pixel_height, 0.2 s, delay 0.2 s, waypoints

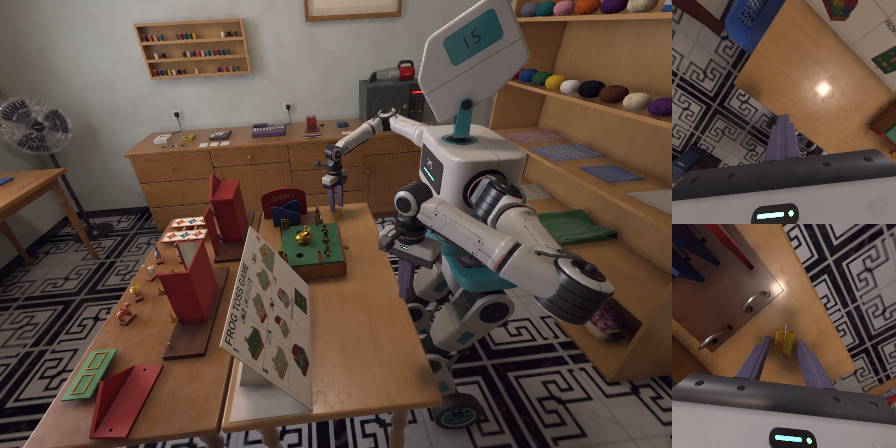R -30 714 1288, 1 100 0, 59 0 81, 51. L 143 565 574, 0 100 0, -79 0 61, 0. Base. Camera 759, -2 53 85, 100 5 0

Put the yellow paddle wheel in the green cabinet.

R336210020500500500480 L404291194500500500500 B500500500
